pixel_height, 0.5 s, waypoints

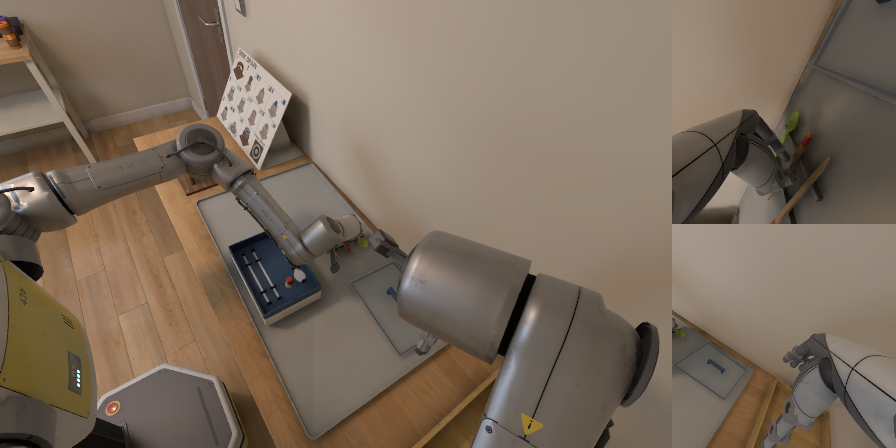R 184 413 191, 0 100 0, 84 0 54, 104, tips 9 -10 133, 25 112 135, 7 113 135, -11 113 131. L 59 776 611, -22 86 45, -86 5 -51, 4, tips 16 -36 134, 17 -65 136, 6 -47 81, -11 -43 72. Base. Camera 802, 4 76 65, 100 -6 0

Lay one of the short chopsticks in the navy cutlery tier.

R451318389 L339237022500500500496t501494500i501510500m500500499r500500499 B500500500
